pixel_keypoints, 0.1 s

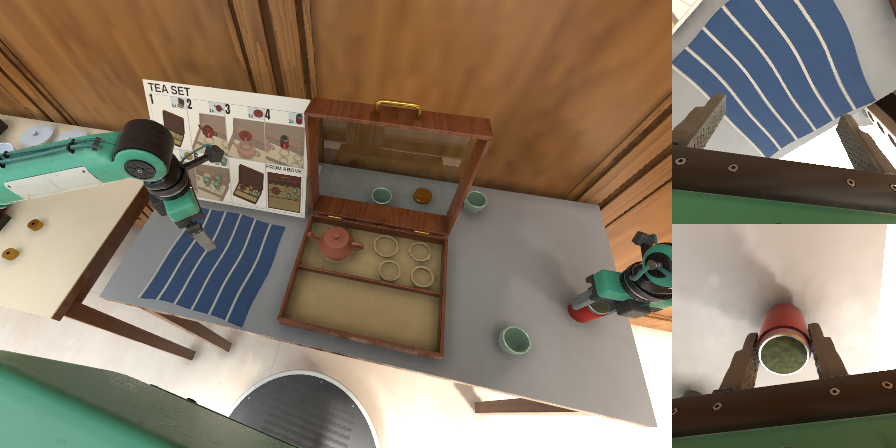R 543 175 656, 2 53 85, 98 18 -13, 47. L -283 -1 647, 3 53 85, 49 73 -48, 110. Base. Camera 1507, -2 -52 -85

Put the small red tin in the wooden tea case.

R801585482738612484770621485 L338443500374533500357465500 B500500500
